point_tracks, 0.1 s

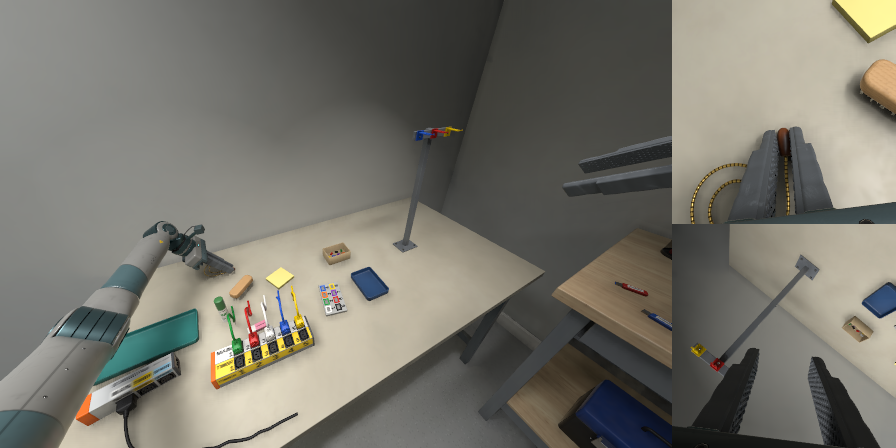R 421 -80 381, -25 4 97, -68 71 -20, 50. L -418 173 878, 50 53 68, 49 48 -73, 13. Base. Head 0 33. Camera 645, 0 -84 -55
0: (716.2, 151.0, 0.265)
1: (591.7, 162.5, 0.388)
2: (573.0, 189.7, 0.374)
10: (200.5, 253.6, 0.797)
11: (228.9, 269.7, 0.866)
12: (227.7, 264.5, 0.890)
base: (0.000, 0.000, 0.000)
head: (0.000, 0.576)

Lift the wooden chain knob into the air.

0: (705.0, 149.5, 0.268)
1: (584.7, 161.4, 0.392)
2: (566.6, 188.7, 0.377)
10: (199.2, 250.5, 0.789)
11: (228.0, 266.8, 0.860)
12: (226.9, 262.1, 0.882)
base: (0.000, 0.000, -0.001)
